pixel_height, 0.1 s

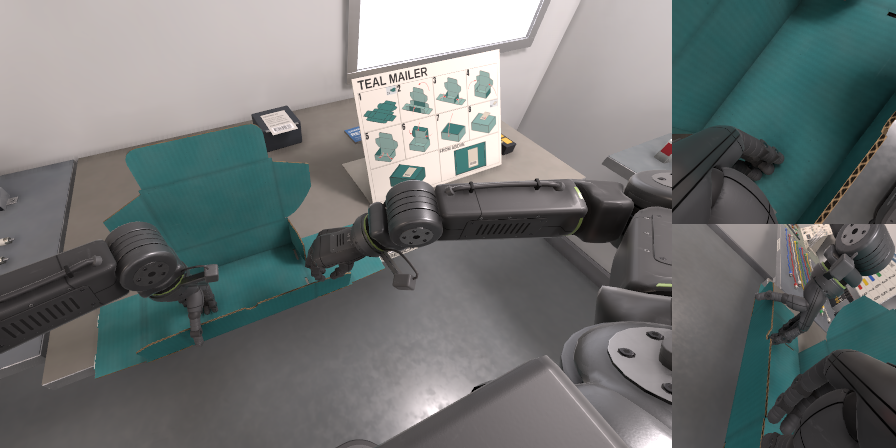R -14 466 289, -11 98 14, -99 -10 -2, 7, tips 13 30 104, 18 50 105, 3 49 105, -10 50 102, -23 52 92. L -232 532 230, 14 85 -50, 16 -52 -84, 81, tips 13 8 103, 18 -89 104, 4 -88 105, -10 -90 102, -23 -87 86. Base. Camera 571, 0 75 66, 100 0 0

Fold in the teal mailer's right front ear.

R341293081503504495501t500500500i500499500m500500500r500501500l500500500 L206328027495500498500t499498500i500500500m503482496r500500500l500499499 B500500500
